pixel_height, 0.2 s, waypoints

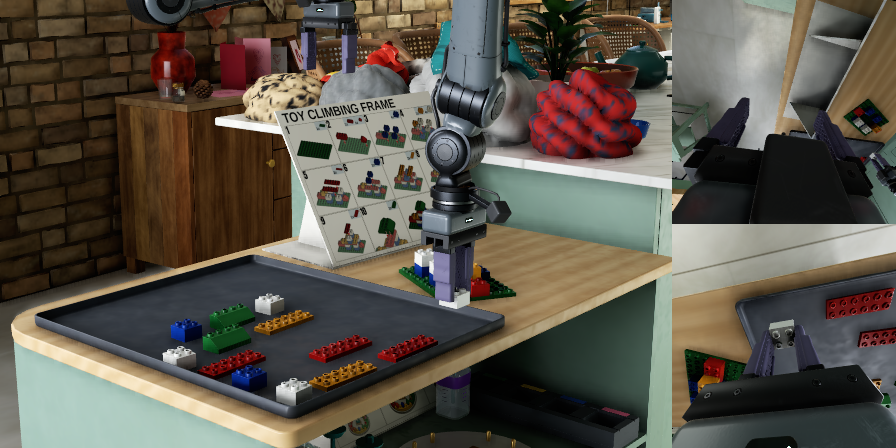R 168 476 1561, 0 100 0, -66 0 -75, 31. L -15 214 2213, 0 100 0, 74 0 -68, 94. Base. Camera 540, 0 24 97, 100 0 0

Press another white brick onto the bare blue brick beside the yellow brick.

R457271078500512500490 L328064326 B500500500
